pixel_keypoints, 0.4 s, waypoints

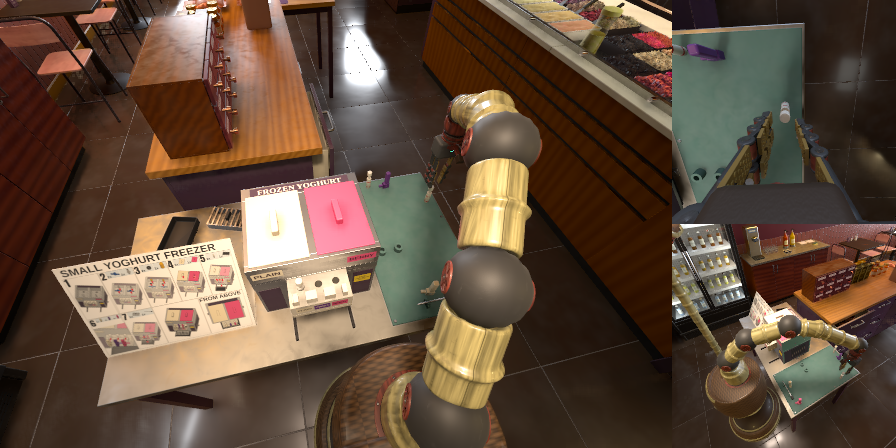R 359 -163 1044, -1 59 81, 98 -17 14, 32. Base. Camera 888, 0 -58 -82

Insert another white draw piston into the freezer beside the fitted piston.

R604405531588442529601439529 B500500500
